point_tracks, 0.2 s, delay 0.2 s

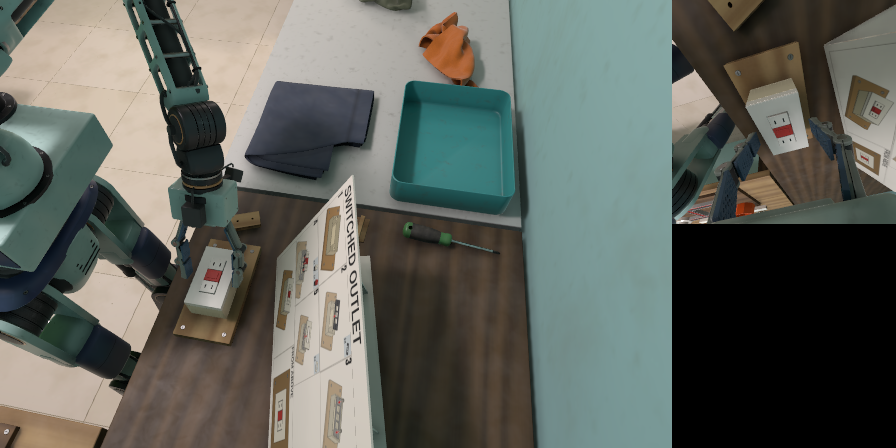R -229 88 811, -7 85 53, 98 15 -12, 86. Base. Camera 1601, -1 -55 -83
0: (205.2, 215.2, 0.748)
1: (183.7, 266.1, 0.818)
2: (238.2, 275.7, 0.805)
base: (0.000, 0.000, 0.000)

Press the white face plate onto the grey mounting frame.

0: (202.2, 207.8, 0.729)
1: (180.4, 260.5, 0.799)
2: (236.1, 270.3, 0.787)
